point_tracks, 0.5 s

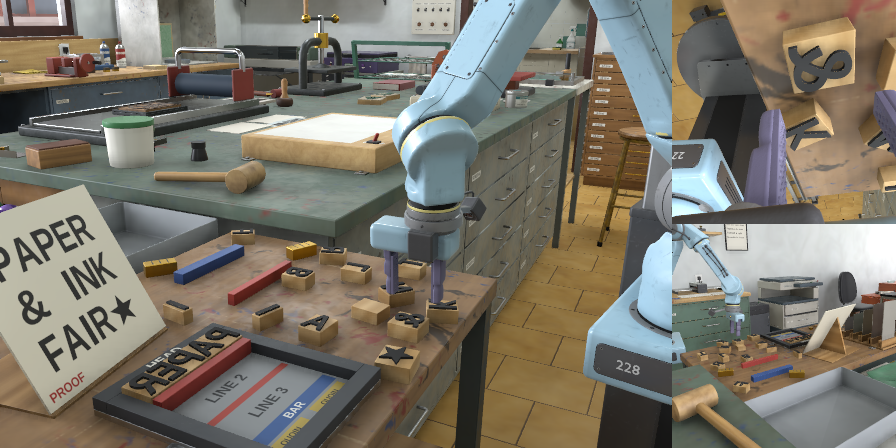R 122 85 815, 4 93 36, -87 -14 48, 50. Base. Camera 388, 0 -95 -30
0: (432.7, 200.2, 0.773)
1: (458.3, 295.7, 0.799)
2: (406.2, 285.1, 0.832)
base: (0.000, 0.000, 0.000)

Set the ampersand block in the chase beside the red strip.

0: (425.4, 232.6, 0.778)
1: (451.0, 326.3, 0.804)
2: (399.4, 314.7, 0.837)
